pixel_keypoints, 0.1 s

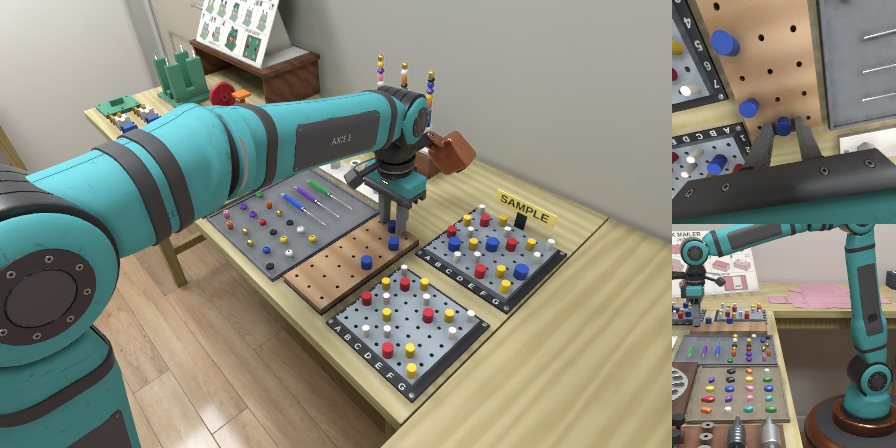R 111 -4 839, 6 76 64, -66 -46 60, 30. Camera 565, -6 -76 -65

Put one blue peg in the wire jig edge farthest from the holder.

R557420502
